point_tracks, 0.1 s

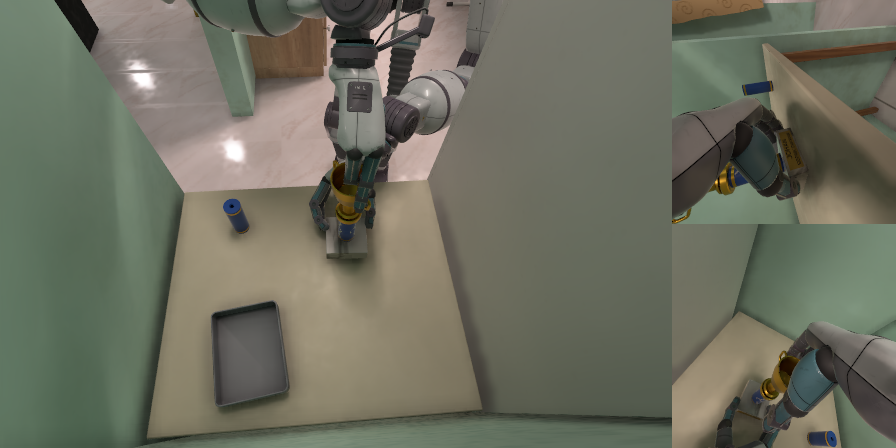R 41 -91 592, -2 48 88, -4 88 -48, 77, tips 22 -8 153, 21 125 154, 8 54 93. L 23 -5 787, 4 100 1, 100 -4 3, 81, tips 21 -8 153, 29 -111 154, 5 -106 154. Base. Camera 723, 2 -47 -88
0: (365.7, 117.2, 0.487)
1: (359.3, 147.4, 0.615)
2: (358.9, 193.4, 0.569)
3: (0.022, -0.008, 0.153)
4: (0.021, 0.125, 0.154)
5: (0.008, 0.054, 0.093)
10: (343.2, 167.7, 0.786)
11: (367.4, 219.8, 0.789)
12: (322.9, 221.5, 0.786)
13: (0.021, -0.008, 0.153)
14: (0.029, -0.111, 0.154)
15: (0.005, -0.106, 0.154)
base: (0.000, 0.000, 0.000)

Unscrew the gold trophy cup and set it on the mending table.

0: (365.7, 117.2, 0.486)
1: (359.4, 147.4, 0.615)
2: (359.0, 193.4, 0.569)
4: (0.021, 0.124, 0.154)
5: (0.008, 0.055, 0.092)
10: (343.1, 168.8, 0.788)
11: (363.8, 221.0, 0.792)
12: (326.0, 222.3, 0.789)
13: (0.027, -0.039, 0.150)
14: (0.029, -0.090, 0.154)
15: (0.006, -0.096, 0.153)
